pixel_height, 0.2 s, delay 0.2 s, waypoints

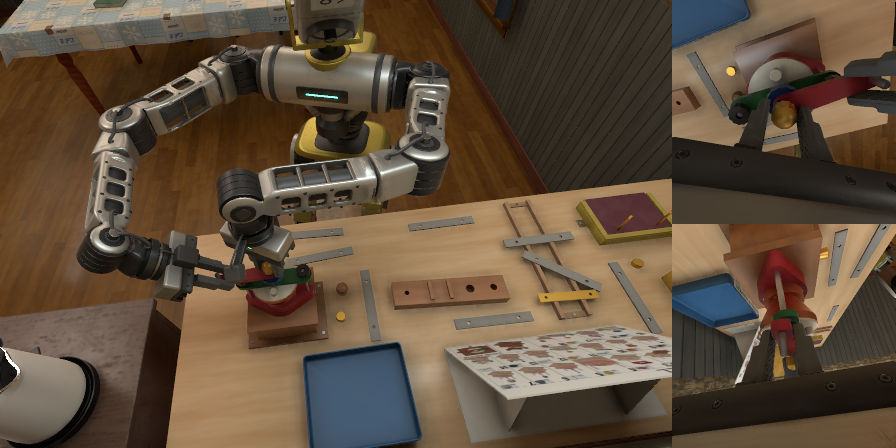R -235 612 310, 70 71 10, -14 0 99, 22. L -152 594 323, 0 100 0, -91 0 41, 31. Base. Camera 827, -4 82 57, 100 4 0

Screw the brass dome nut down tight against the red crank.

R226277216500502500500 L268265233500400500500 B500500500
